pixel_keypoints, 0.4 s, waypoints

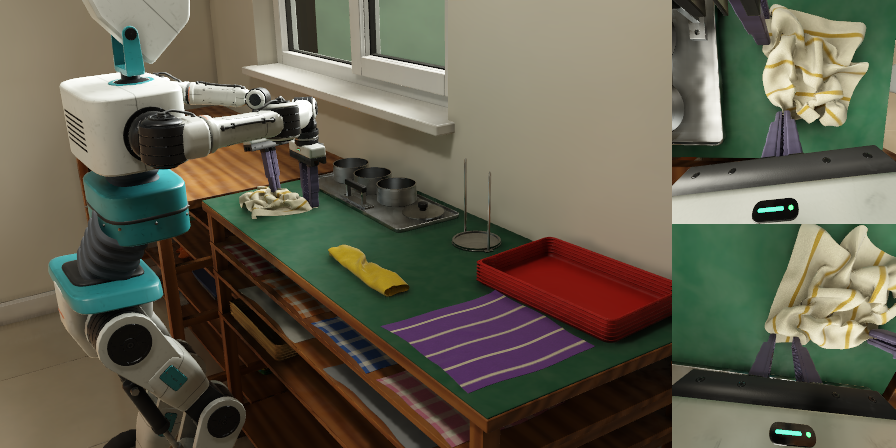R -69 -64 2119, 6 93 36, -49 -28 83, 30. L -177 -106 2230, 17 97 19, -80 25 -55, 2. Base. Camera 702, -5 -93 -35

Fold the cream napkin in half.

R470403500477469500469462500 L431384500436445501441444499 B500500500
